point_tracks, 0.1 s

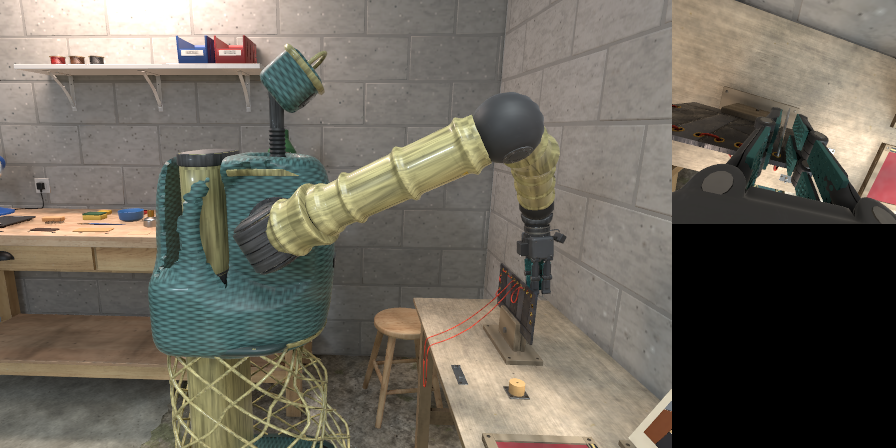R 552 169 1161, 12 97 21, -4 22 -98, 18. Base. Camera 1326, 0 -98 -22
0: (536.2, 242.8, 1.136)
1: (533.9, 282.4, 1.180)
2: (539.8, 287.4, 1.143)
base: (0.000, 0.000, 0.000)

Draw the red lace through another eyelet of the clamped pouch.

0: (536.2, 242.6, 1.136)
1: (534.0, 282.3, 1.180)
2: (539.8, 287.3, 1.143)
